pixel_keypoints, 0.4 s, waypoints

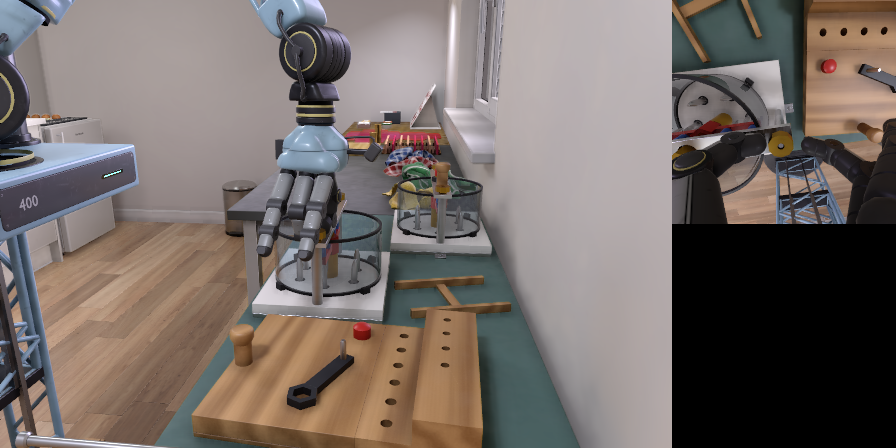R -32 20 842, -1 97 23, -31 22 -93, 41, tips 0 -33 158, 30 124 158, 0 31 160, -30 124 158. Camera 406, -1 -96 -29

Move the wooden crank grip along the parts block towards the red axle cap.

R476382482483491486468505480t500499500i500501499m500501500r500501499
